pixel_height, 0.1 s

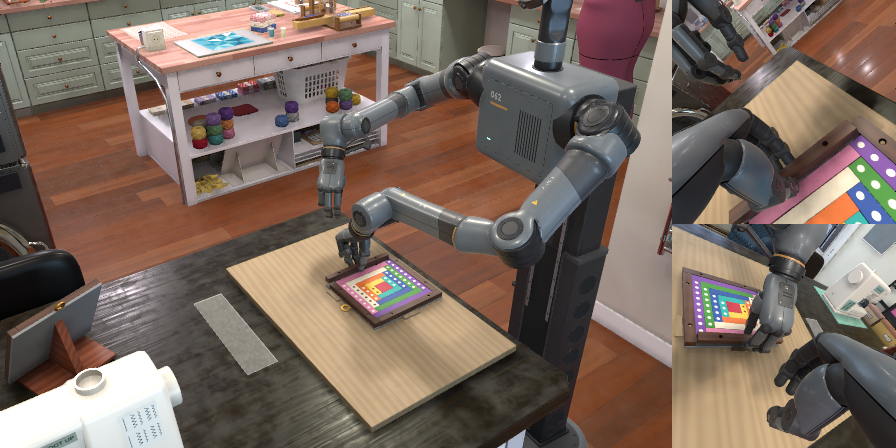R -19 862 1487, 0 100 0, -20 0 -98, 24, tips 17 27 123, 25 67 125, 6 67 124, -13 40 66. L 34 945 1351, 5 100 -7, 51 -9 -86, 13, tips 17 -33 123, 25 -62 125, 6 -61 125, -14 -43 56. Base. Camera 997, -1 52 85, 100 2 0

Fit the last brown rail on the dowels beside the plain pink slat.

R335209136500500500499t500501500i500499500m500499500r500500500 L357263051500500500487t501489497i500505499m500505498r500500500 B500500500
